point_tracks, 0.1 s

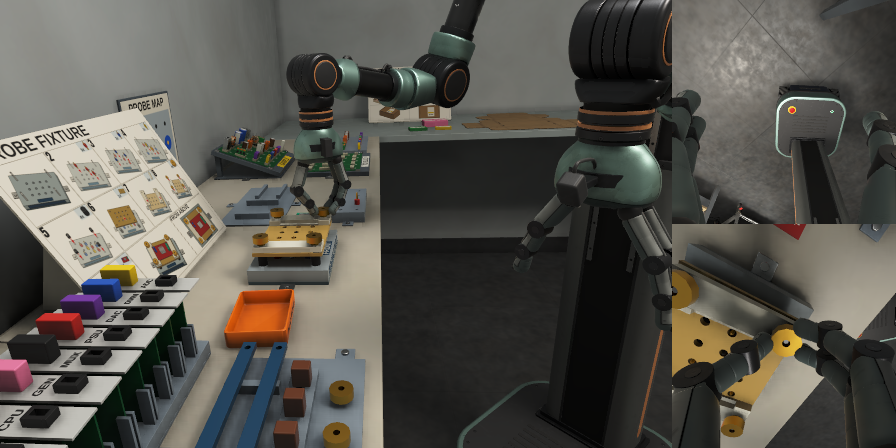R -26 -32 860, 5 94 35, 90 -20 39, 15, tips 0 -17 145, 12 15 146, -12 15 146. L 260 60 475, 5 94 35, -61 -25 75, 126, tips 0 75 145, 12 -74 147, -12 -74 147. Base. Camera 348, -5 -94 -35
0: (316.8, 141.6, 0.818)
1: (312.4, 207.5, 0.853)
2: (329.7, 204.0, 0.867)
3: (0.000, -0.017, 0.145)
4: (0.012, 0.015, 0.146)
5: (-0.012, 0.015, 0.146)
10: (605.4, 167.6, 0.433)
11: (522.6, 259.8, 0.530)
12: (669.6, 308.9, 0.420)
13: (0.000, 0.075, 0.145)
14: (0.012, -0.074, 0.147)
15: (-0.012, -0.074, 0.147)
base: (0.000, 0.000, 0.000)

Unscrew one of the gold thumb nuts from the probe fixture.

0: (316.6, 141.1, 0.818)
1: (311.5, 207.2, 0.852)
2: (330.5, 203.5, 0.866)
3: (0.000, -0.020, 0.145)
4: (0.012, 0.018, 0.146)
5: (-0.012, 0.018, 0.146)
10: (605.5, 167.6, 0.434)
11: (522.5, 259.8, 0.530)
12: (669.5, 308.9, 0.420)
